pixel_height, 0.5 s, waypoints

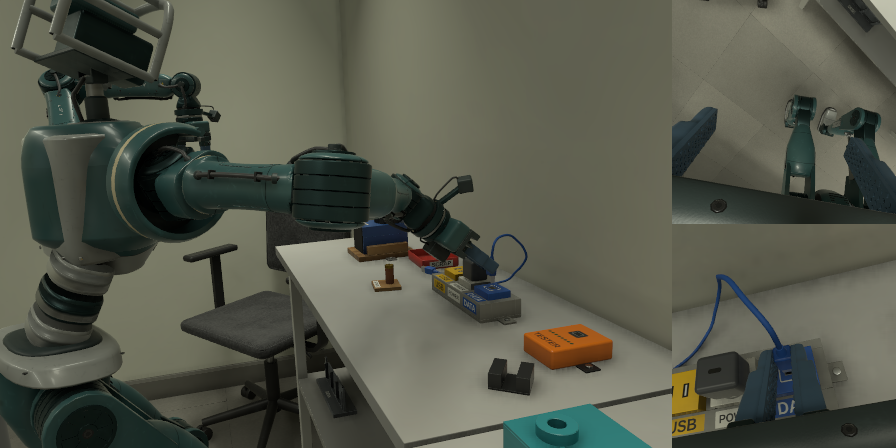R 249 273 934, 74 64 19, 25 0 -97, 14. L -363 120 1394, 0 100 0, 68 0 -74, 110. Base. Camera 364, -1 20 98, 100 6 0

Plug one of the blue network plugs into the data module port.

R486272075500500501492 B500500500
